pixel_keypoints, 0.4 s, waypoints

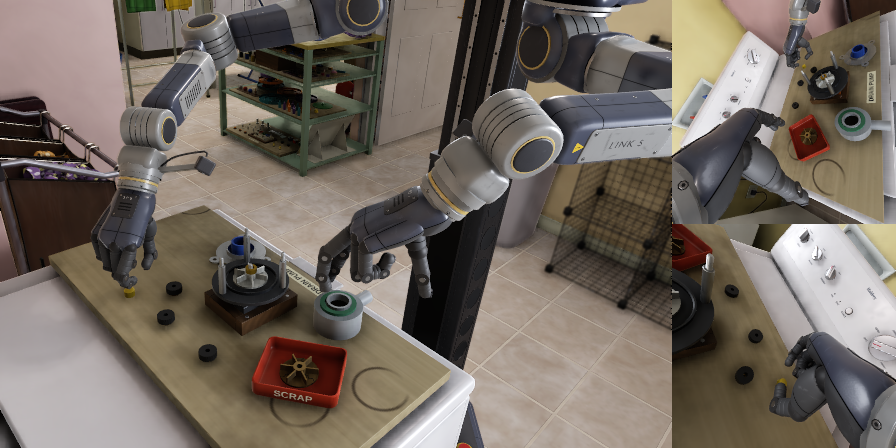R -311 85 841, -7 87 49, -16 48 -86, 16, tips 17 25 107, 17 68 108, 6 43 74, -10 40 66, -22 39 59. L 48 71 639, -8 87 50, 99 11 -4, 96, tips 15 12 123, 24 -105 125, 6 -107 126, -10 -41 66, -21 -40 59. Base. Camera 567, 7 -87 -49

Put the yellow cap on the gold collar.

R281496512296583511285603512t500501500i500500500m500500500r500500500l500501500 L551454500t500499501i500499500m500500500r500500500l500500500 B500500500
